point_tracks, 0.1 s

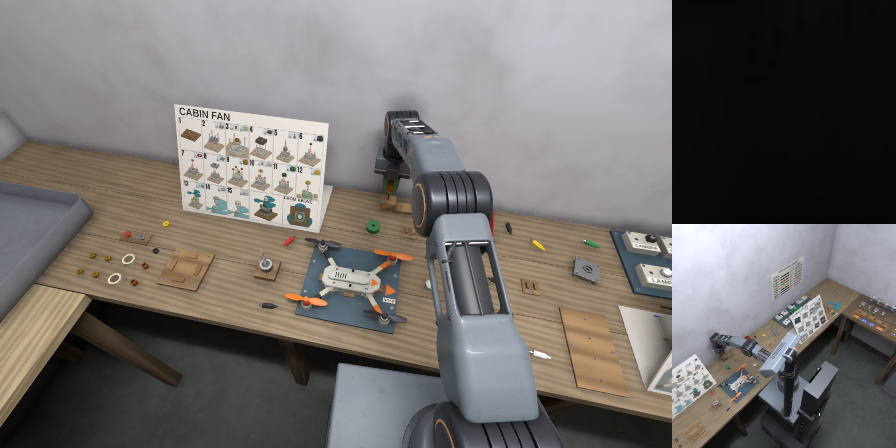R 154 -114 906, 1 61 79, 97 20 -16, 17. Base. Head 8 52. Camera 748, 0 -62 -79
0: (396.2, 148.2, 0.810)
1: (383.5, 181.0, 0.909)
2: (396.5, 183.3, 0.903)
base: (0.000, 0.000, 0.000)
head: (0.141, 0.908)

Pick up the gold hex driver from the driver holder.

0: (397.9, 138.1, 0.785)
1: (387.7, 173.5, 0.882)
2: (395.1, 174.7, 0.879)
